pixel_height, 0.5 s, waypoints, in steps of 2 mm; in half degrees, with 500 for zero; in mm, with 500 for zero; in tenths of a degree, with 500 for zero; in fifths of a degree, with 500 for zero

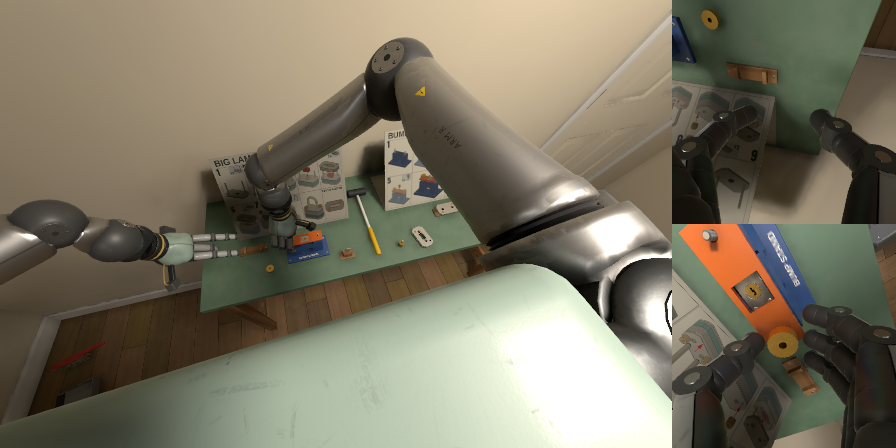R -145 640 334, 0 100 -1, -22 -1 -98, 32, tips 0 -26 145, 23 24 147, 0 24 146, -23 24 147. L -371 582 253, 12 95 29, -96 18 -20, 44, tips 0 31 145, 23 -103 129, 0 -30 147, -23 -103 129. Base. Head -16 58. Camera 1600, 0 85 52, 100 0 0

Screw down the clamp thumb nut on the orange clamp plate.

R289237480500376500501t500500500i500500500m500500500r500499500 L202254509500500500501t500500500i500500500m500500500r500500500 B500500500 E501500
